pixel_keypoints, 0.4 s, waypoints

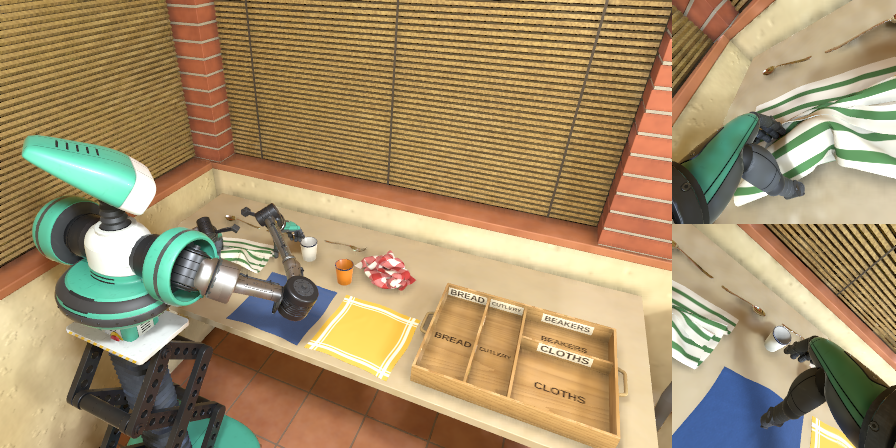R -181 79 1649, 1 84 55, 44 -49 75, 96, tips 15 -10 123, 21 104 125, 4 104 126, -13 105 122, -28 103 103. L -459 123 1825, 2 85 53, 16 52 -84, 80, tips 15 1 125, 21 -94 125, 4 -94 125, -12 -95 122, -28 -96 107. Base. Camera 1915, -1 -84 -54

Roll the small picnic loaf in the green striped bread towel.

R446489500441544502456520498t500501500i500500500m500500500r500499500l500500500 L380510503384558506384538500t501500500i500500500m500500500r500499500l500500500 B500500500
